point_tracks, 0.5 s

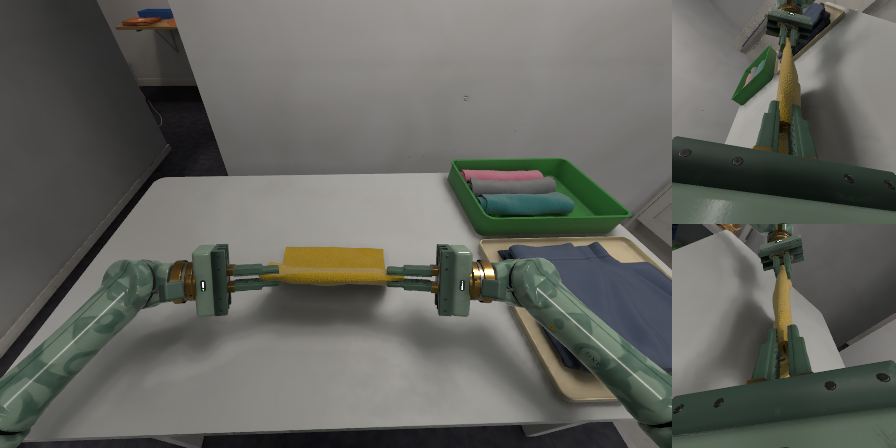R 102 93 465, -98 -1 21, -3 -99 -17, 10. L -113 91 466, 97 -2 23, -2 98 19, 11. Base. Head 0 45. Camera 522, 0 -71 -71
0: (466.3, 279.2, 0.440)
1: (392.6, 283.9, 0.467)
2: (392.8, 267.6, 0.462)
10: (197.0, 279.5, 0.438)
11: (271.4, 282.9, 0.469)
12: (271.0, 266.3, 0.463)
base: (0.000, 0.000, 0.000)
head: (-0.003, 0.784)

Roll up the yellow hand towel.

0: (465.2, 273.3, 0.444)
1: (391.9, 272.1, 0.470)
2: (393.2, 260.4, 0.457)
10: (197.9, 274.1, 0.443)
11: (271.8, 271.0, 0.472)
12: (270.2, 259.6, 0.459)
head: (-0.005, 0.783)
